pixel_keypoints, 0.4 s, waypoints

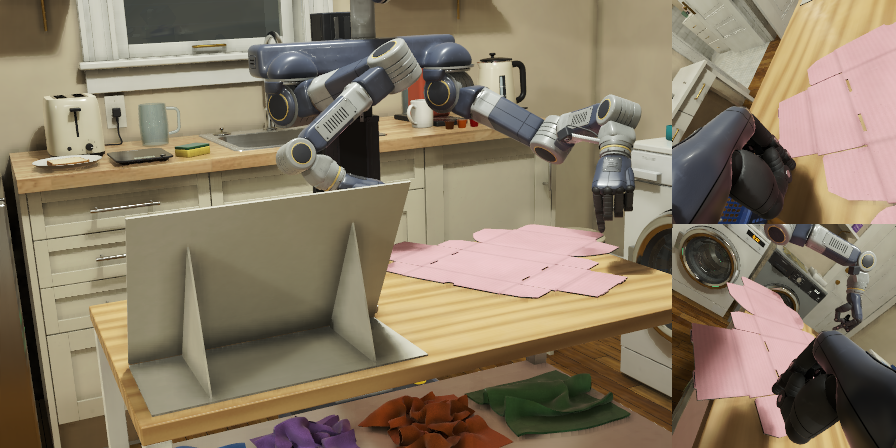R 93 3 1730, 35 89 28, 91 -40 12, 0, tips 21 44 80, 18 46 124, 6 44 74, -10 41 67, -23 39 60. L 525 4 1620, 5 97 23, 38 -23 89, 0, tips 21 -44 80, 18 -46 124, 6 -44 74, -10 -40 66, -23 -39 59. Base. Camera 494, -5 -97 -23

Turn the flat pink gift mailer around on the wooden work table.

R530433503539515502548512503t501501500i499503501m500500500r500500500l500500500 L767426509765516501764518501t500500500i500498501m500500501r500500500l500500500 B500500500
